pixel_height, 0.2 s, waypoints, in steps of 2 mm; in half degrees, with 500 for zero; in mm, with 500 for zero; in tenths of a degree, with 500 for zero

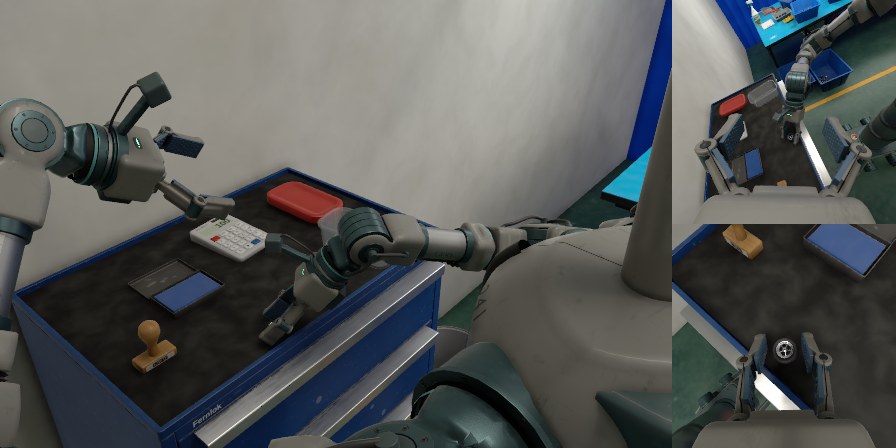R -111 640 764, -67 74 -1, 0 1 100, 45. L -150 327 660, 70 46 55, 44 33 -84, 96. Base. Camera 1621, -1 51 86, 100 1 0

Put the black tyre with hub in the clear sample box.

R271322490500500500480 L213177646500500500500 B500500500
